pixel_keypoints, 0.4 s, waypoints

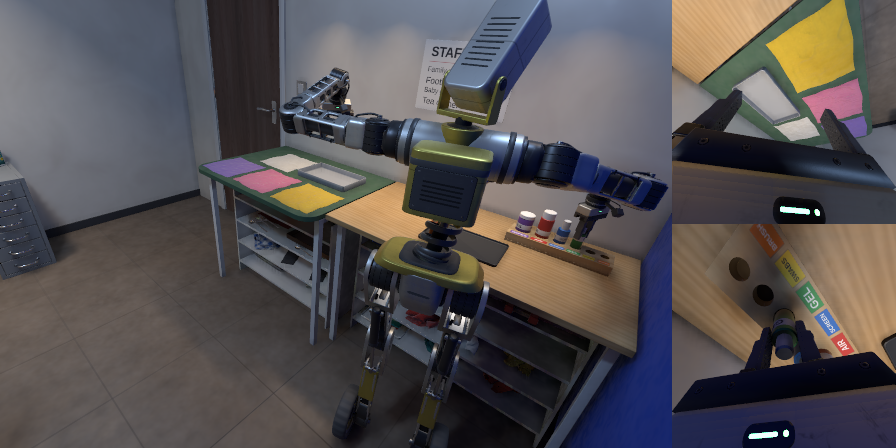R 902 40 1243, -6 88 47, -92 13 -37, 32. L -7 -393 1394, -9 69 72, -99 -2 -10, 110. Base. Camera 1451, 6 -88 -47

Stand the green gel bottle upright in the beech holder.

R755474503745516501738519505 L500315500 B500500500
